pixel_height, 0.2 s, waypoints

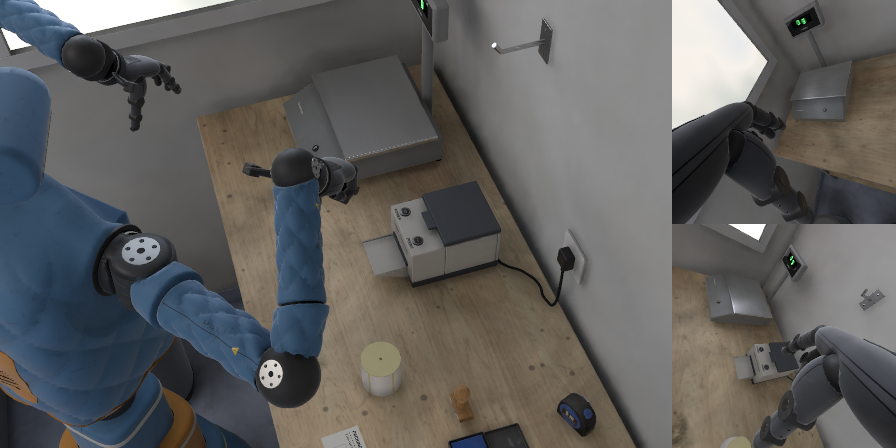R -92 1164 1012, 0 100 0, 49 0 87, 71, tips 17 -13 122, 29 105 124, 6 44 80, -13 40 70. L -432 1154 1279, 0 100 0, -49 0 -87, 96, tips 17 13 122, 29 -106 123, 6 -107 125, -18 -107 121. Camera 1610, -5 77 64, 100 7 0

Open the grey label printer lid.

R329204446500500500499t500500500i500499501m500498496r500500497 L153104456500500500500
